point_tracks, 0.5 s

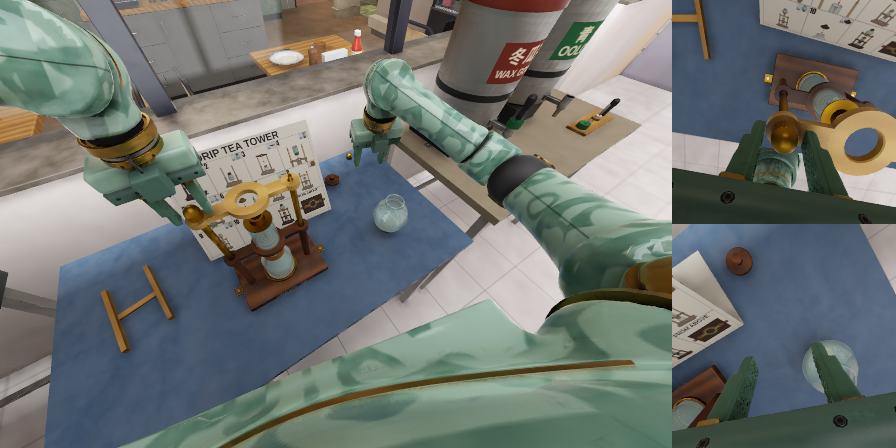R 88 -173 603, -3 40 92, 98 -17 11, 55. L -239 -21 368, 0 55 83, 87 -42 27, 38. Base. Camera 637, 0 -56 -83
0: (376.6, 122.6, 0.493)
1: (354.2, 160.7, 0.599)
2: (381.0, 156.9, 0.607)
10: (135.1, 150.4, 0.268)
11: (207.6, 203.4, 0.376)
12: (170.9, 217.5, 0.360)
base: (0.000, 0.000, 0.000)

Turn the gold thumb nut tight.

0: (376.4, 122.6, 0.493)
1: (354.0, 160.7, 0.599)
2: (380.8, 156.9, 0.606)
10: (134.7, 150.5, 0.268)
11: (199.0, 206.0, 0.374)
12: (179.8, 214.7, 0.364)
